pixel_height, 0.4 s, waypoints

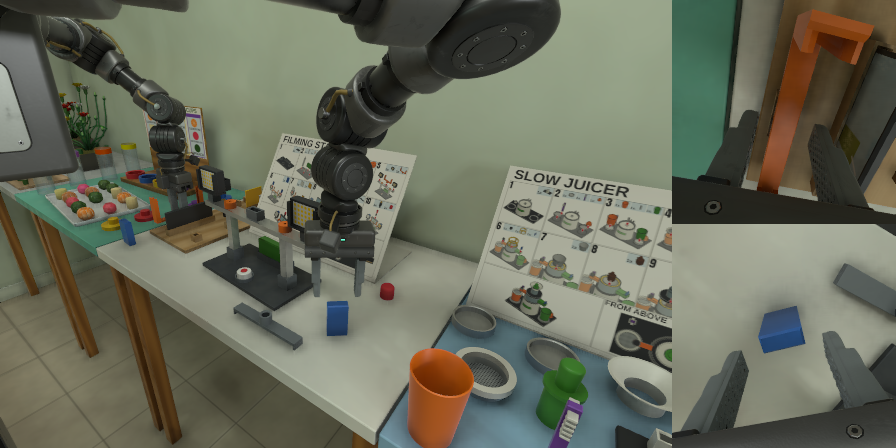R 11 348 506, 0 100 -1, -100 0 -6, 60. L -459 393 963, -1 100 0, 80 0 -60, 41. Base. Camera 448, 1 41 91, 100 -2 0

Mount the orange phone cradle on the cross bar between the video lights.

L179211046500500499500 B500500500
